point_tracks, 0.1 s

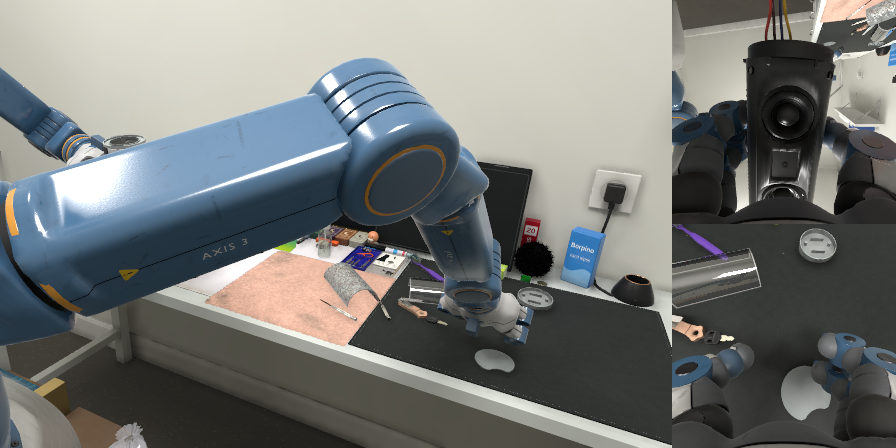R 243 155 796, 33 45 83, 87 20 -45, 54, tips 0 -38 110, 15 39 112, -15 37 111. L -324 -61 779, 80 46 -38, 54 -27 80, 51, tips 0 38 115, 21 -34 117, -9 -36 117. Camera 473, 5 -93 -36
0: (477.7, 293.6, 0.696)
1: (461.5, 311.5, 0.812)
2: (506.9, 324.6, 0.779)
3: (0.000, -0.038, 0.110)
4: (0.015, 0.039, 0.112)
5: (-0.015, 0.037, 0.111)
10: (86.2, 154.7, 0.825)
11: (150.5, 180.4, 0.807)
12: (111.9, 189.8, 0.751)
13: (0.000, 0.038, 0.115)
14: (0.021, -0.034, 0.117)
15: (-0.009, -0.036, 0.117)

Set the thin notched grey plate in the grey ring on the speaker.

0: (489.3, 285.2, 0.686)
1: (467.3, 314.1, 0.796)
2: (514.9, 326.6, 0.764)
3: (0.000, -0.038, 0.111)
10: (86.0, 154.3, 0.825)
11: (146.6, 181.1, 0.801)
12: (115.9, 188.6, 0.756)
13: (0.000, 0.010, 0.102)
14: (0.020, -0.012, 0.109)
15: (-0.010, -0.011, 0.107)
